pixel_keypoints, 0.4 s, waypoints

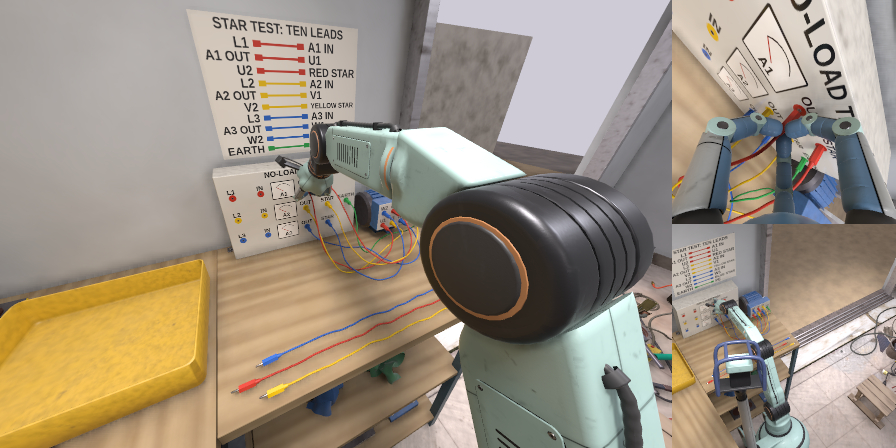R -84 -97 664, -31 23 92, 65 -66 38, 6, tips 0 -11 133, 9 5 131, -10 6 133. Base. Head -24 30. Camera 1307, 0 -86 -51

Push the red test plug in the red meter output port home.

R478421520468451519472446514t500510493i490494493m513493490 B500500500 E500500
